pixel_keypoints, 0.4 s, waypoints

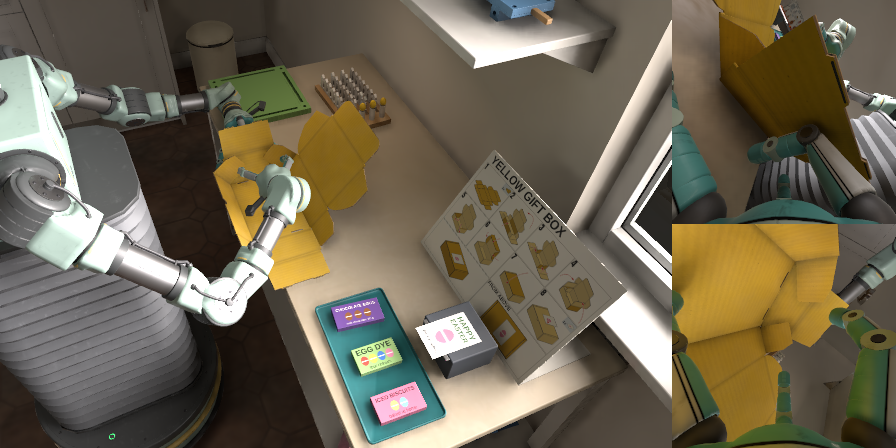R -182 -122 1370, -33 -24 91, -20 -93 -32, 139, tips 0 -106 130, 55 32 147, -55 32 147. L -240 -208 1483, 41 76 -51, 7 -58 -81, 142, tips 0 -31 107, 96 -56 128, -94 -54 130. Base. Camera 1036, 2 -67 -74

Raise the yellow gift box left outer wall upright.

R439447508435476509421386503t500491494i501500500m499500500 L406360487417373484420432485t500511509i501500500m497498497 B500500500
